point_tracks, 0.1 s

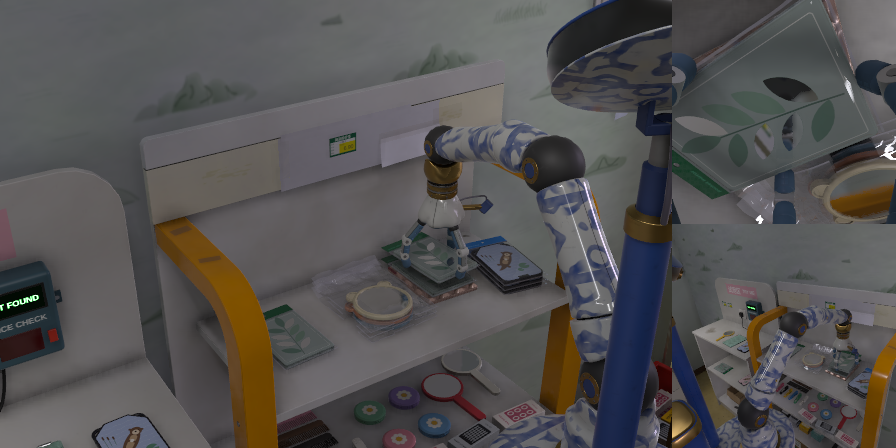R 210 71 1768, 3 88 48, -44 44 -79, 115, tips 0 -71 147, 52 30 147, -57 34 147. Base. Camera 950, -2 -88 -47
0: (440.6, 205.5, 1.710)
1: (449.8, 242.9, 1.821)
2: (426.9, 274.2, 1.714)
3: (0.000, -0.071, 0.147)
4: (0.052, 0.030, 0.147)
5: (-0.057, 0.034, 0.147)
base: (0.000, 0.000, 0.000)

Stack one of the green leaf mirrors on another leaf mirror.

0: (441.3, 201.3, 1.705)
1: (449.3, 240.7, 1.809)
2: (428.9, 268.4, 1.715)
3: (0.000, -0.057, 0.149)
4: (0.042, 0.023, 0.148)
5: (-0.043, 0.022, 0.147)
